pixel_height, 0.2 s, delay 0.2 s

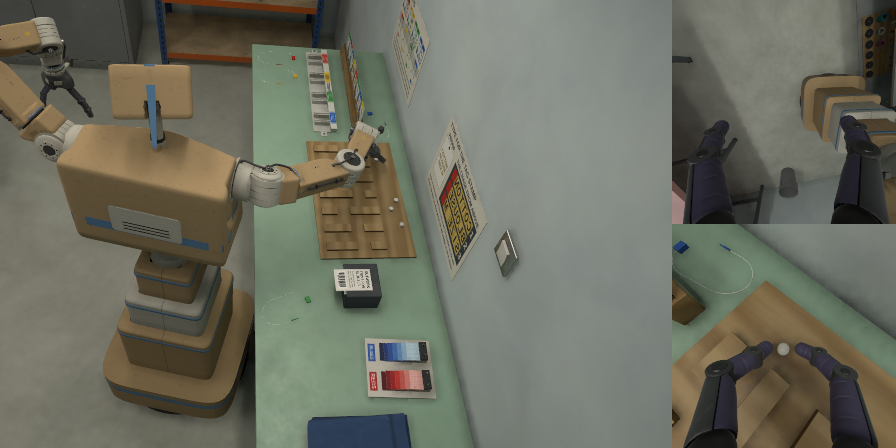R 379 1489 1482, 43 79 44, 72 0 -70, 25, tips 0 -21 146, 0 20 147. L -661 1294 1352, 0 100 0, 99 0 -16, 126, tips 0 75 146, 0 -74 147. Base. Camera 1528, 12 79 60, 99 -15 0

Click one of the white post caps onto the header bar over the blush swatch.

R375158022500500500501t500500500i500501500 L066107234 B500500500
